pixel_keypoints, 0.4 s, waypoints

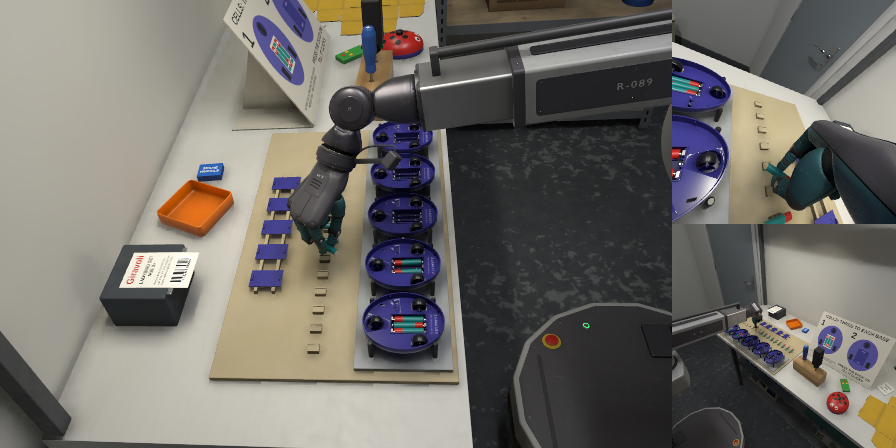R -16 34 1001, 11 71 69, -69 56 -46, 0, tips 15 38 122, 17 58 122, 7 33 74, -8 29 67, -17 31 60. Base. Camera 778, -10 -72 -69

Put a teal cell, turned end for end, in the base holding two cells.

R500439478513521475501523485t501507497i501494498m500500500r500500498l501500501 B500500500
